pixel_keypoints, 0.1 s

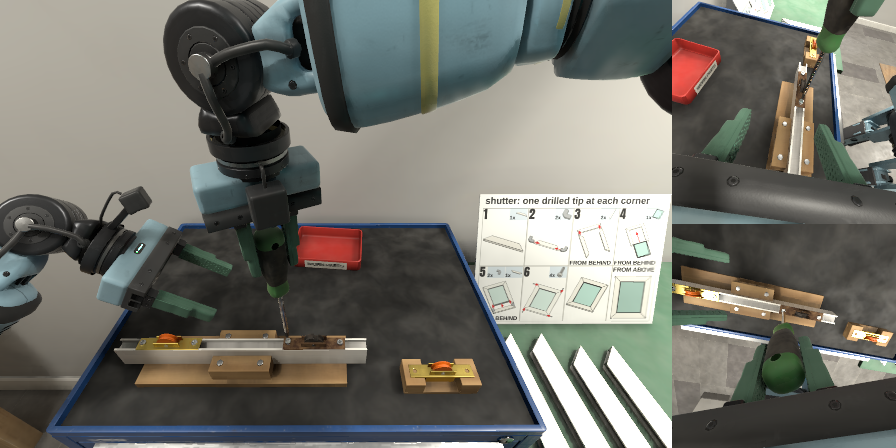R -73 40 351, 1 79 61, 91 -26 33, 33. L -174 93 433, 83 44 35, 0 63 -78, 70. Base. Head 0 38. Camera 480, 0 -79 -61

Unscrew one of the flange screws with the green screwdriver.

R419408502428549527446550473 L289545500
